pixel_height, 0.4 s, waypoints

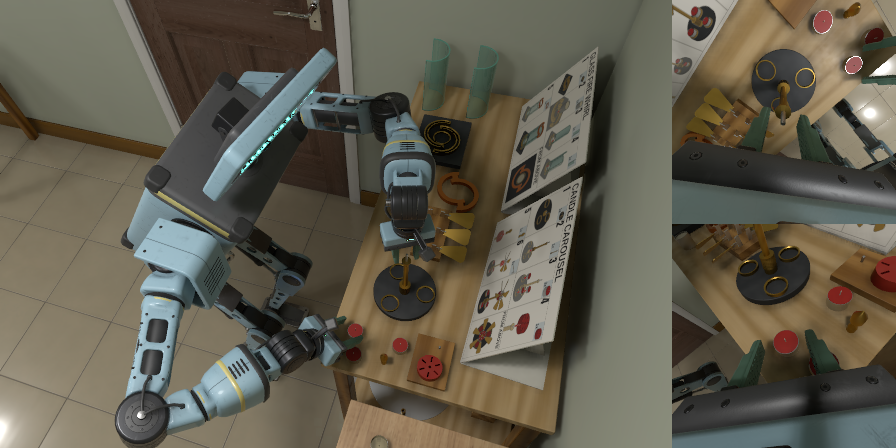R -59 1266 539, 62 62 48, 61 0 -79, 54. L 81 1124 659, 0 100 0, -98 0 -18, 36. Base. Camera 1311, -6 83 56, 100 7 0

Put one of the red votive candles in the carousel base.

R354329021500500500480 L406229188498461499490
